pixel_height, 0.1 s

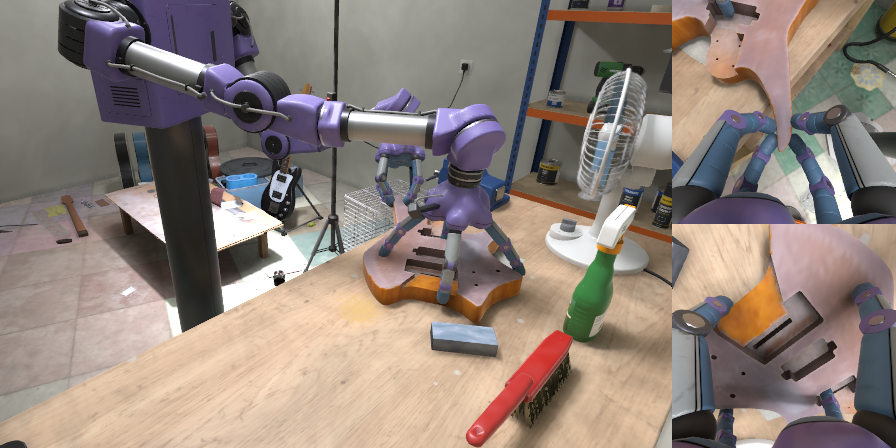R 226 465 753, -5 100 5, 22 -4 97, 184, tips 0 -102 179, 122 0 174, -1 101 180, -142 2 160. L 174 473 1076, -5 81 -59, -77 -41 -49, 26, tips 0 25 176, 21 -6 174, 3 -20 173, -20 1 174. Camera 504, 1 45 89, 100 -2 0

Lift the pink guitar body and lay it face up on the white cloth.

R444264036500499495485t500517503i494500503m504477503r507497506 L397201031500500501485t500484490i490520494m485518487r518484487
